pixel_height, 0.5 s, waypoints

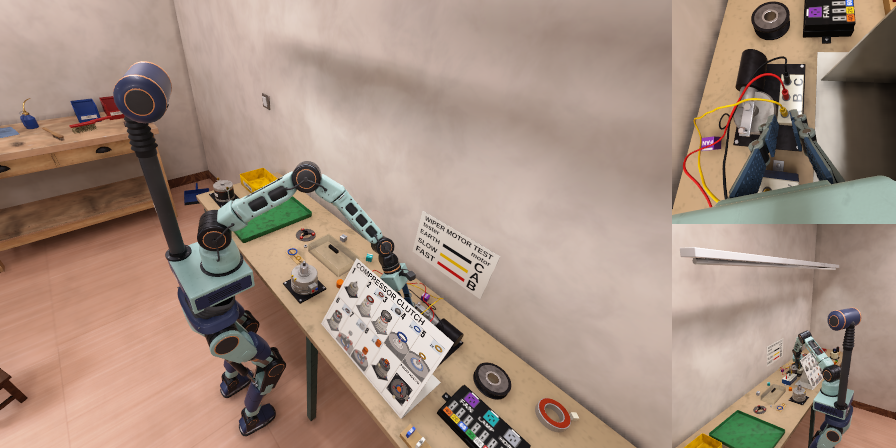R 318 949 761, 44 83 -35, -57 -5 -82, 23. Base. Camera 1048, 3 59 81, 100 -5 0

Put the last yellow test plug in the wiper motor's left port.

R404289188500501501547 B500500500
